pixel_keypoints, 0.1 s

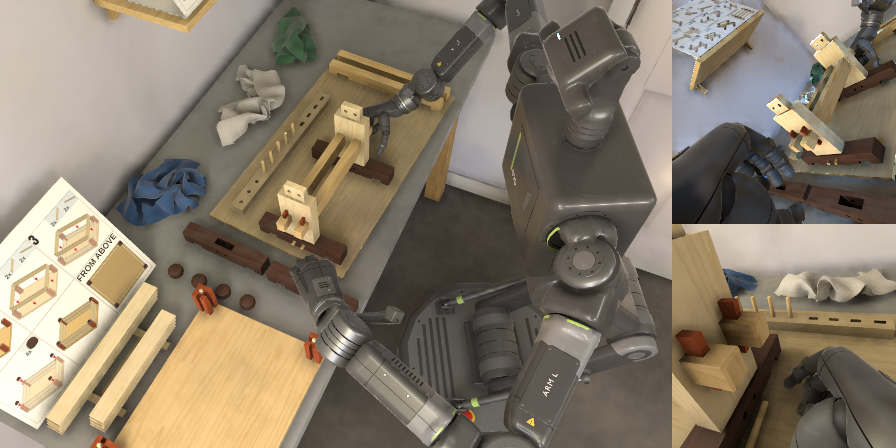R 75 -206 1564, -30 92 25, -89 -37 28, 48, tips 15 4 124, 15 89 126, 6 43 74, -10 40 66, -22 39 59. L -36 117 1163, -21 19 96, 21 97 -15, 26, tips 15 -27 125, 21 -68 126, 4 -67 125, -12 -68 121, -27 -70 109. Base. Camera 1223, -3 -55 -83

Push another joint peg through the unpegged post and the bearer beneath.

R542318499539390500518379498t500500500i500500500m500500500r500500500l500500499 L493578500483605500479571500t500500500r500501500l499500500 B500500500
